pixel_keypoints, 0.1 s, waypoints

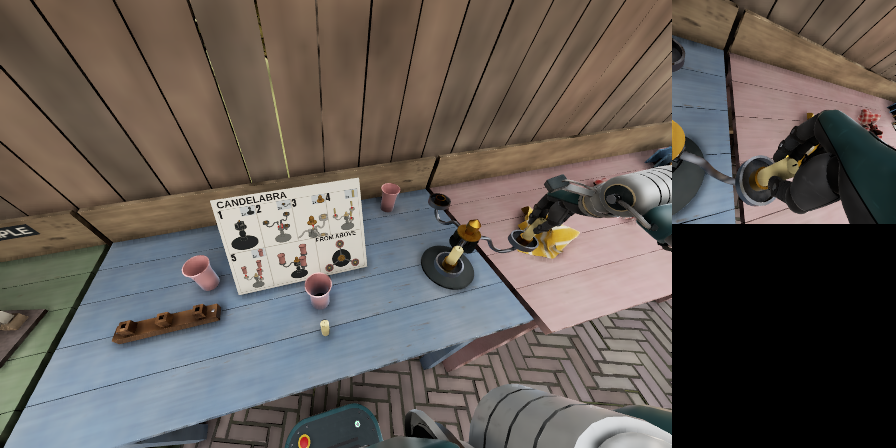R 511 3 569, -1 67 75, 36 -69 62, 15, tips 15 32 124, 21 62 125, 4 62 125, -13 57 122, -27 59 110. Base. Camera 665, 0 -68 -74

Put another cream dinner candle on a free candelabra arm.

R734451514697509518695501503t502513496i499491497m500496499r500500500l500500500 B500500500
